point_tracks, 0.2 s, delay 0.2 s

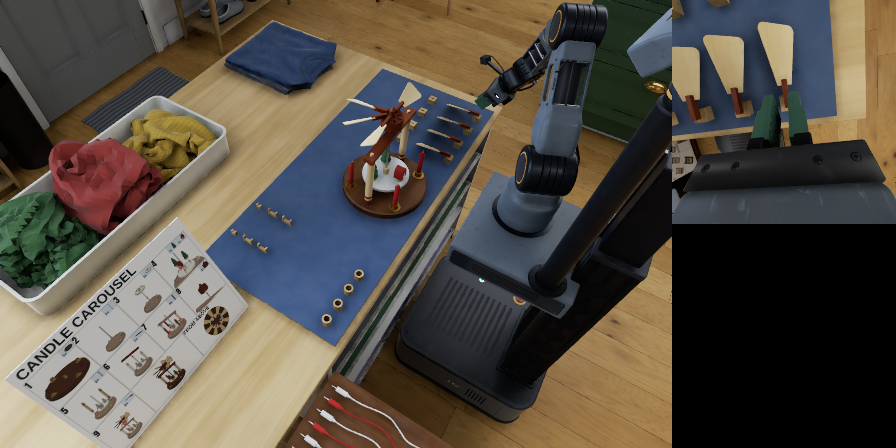R 474 -397 1525, -44 27 85, 55 -67 50, 13. Base. Camera 1083, 0 -59 -81
0: (509.9, 80.5, 1.422)
1: (479.7, 103.0, 1.516)
2: (483.7, 97.5, 1.533)
base: (0.000, 0.000, 0.000)

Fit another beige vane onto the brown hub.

0: (500.5, 86.6, 1.453)
1: (471.3, 108.9, 1.546)
2: (476.1, 102.2, 1.566)
